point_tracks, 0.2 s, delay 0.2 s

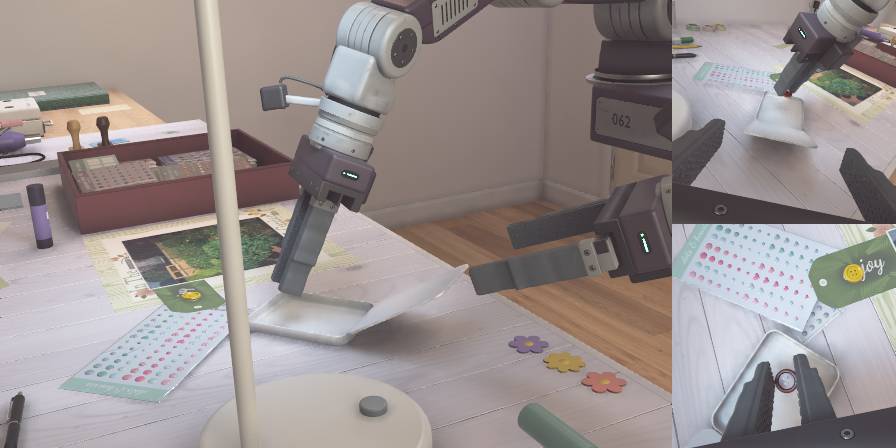R -49 56 834, -35 92 16, -31 -28 91, 21. L 154 28 716, -82 24 53, 45 -30 84, 108. Camera 358, -5 -95 -31
0: (328.2, 170.4, 0.815)
1: (293.0, 283.2, 0.816)
2: (283.3, 270.1, 0.853)
10: (640.7, 222.5, 0.652)
11: (523.2, 232.1, 0.769)
12: (484.3, 279.5, 0.662)

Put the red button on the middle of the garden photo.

0: (326.7, 169.9, 0.816)
1: (291.3, 282.0, 0.819)
2: (282.5, 270.1, 0.853)
10: (640.5, 222.4, 0.653)
11: (523.1, 232.1, 0.769)
12: (484.2, 279.5, 0.662)
